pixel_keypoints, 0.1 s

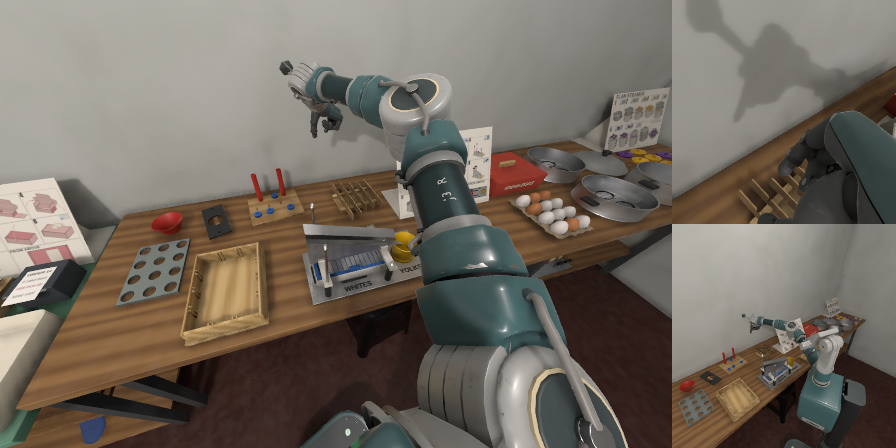R -50 -308 745, -23 48 85, 70 -53 49, 22, tips 15 21 124, 15 72 125, 6 43 75, -10 40 67, -22 39 60. Base. Head -35 45. Camera 626, -1 -70 -71

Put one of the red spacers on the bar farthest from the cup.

R489309503479363506486359500t500500500i500499500m500500500r500501500l500500500 B537523542 E500500
